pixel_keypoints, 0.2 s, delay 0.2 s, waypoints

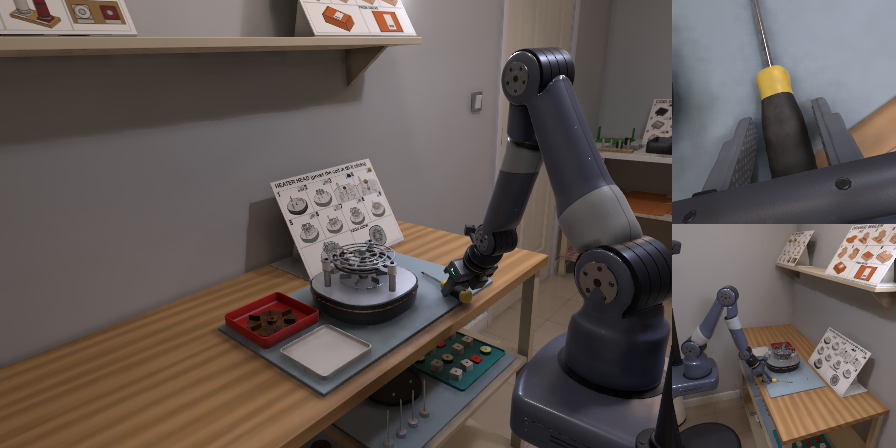R 297 162 1195, -20 59 78, 92 -17 36, 46. Base. Camera 571, -5 -95 -31

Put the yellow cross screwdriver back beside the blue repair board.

R631544514607602497629593497 B500500500
